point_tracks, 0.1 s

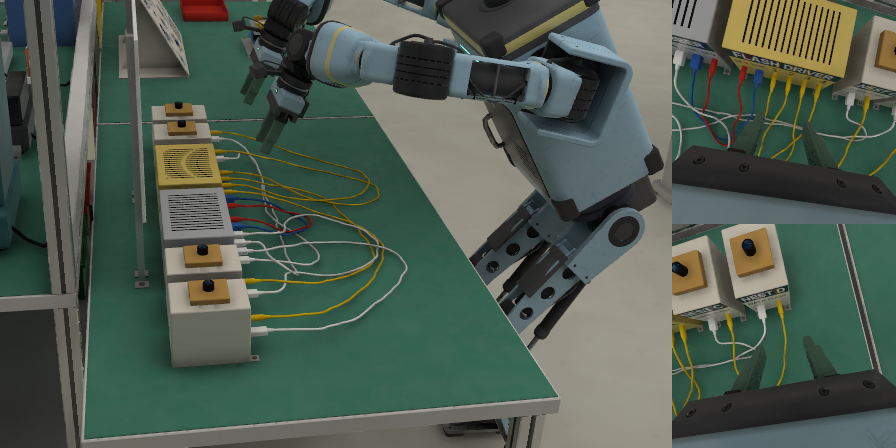R -201 -296 2204, -46 83 32, -19 -45 87, 52. L -144 -166 1948, -45 84 31, -21 -43 88, 52. Base. Camera 868, 5 -89 -45
0: (269.5, 46.5, 2.165)
1: (248.4, 98.5, 2.172)
2: (245.0, 88.1, 2.235)
10: (289.5, 88.5, 1.910)
11: (261.0, 134.6, 1.979)
12: (266.0, 147.4, 1.916)
base: (0.000, 0.000, 0.000)

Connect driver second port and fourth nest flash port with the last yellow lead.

0: (281.3, 40.0, 2.163)
1: (261.2, 93.7, 2.162)
2: (256.4, 80.9, 2.242)
10: (303.2, 80.5, 1.910)
11: (274.0, 125.7, 1.987)
12: (281.0, 141.4, 1.907)
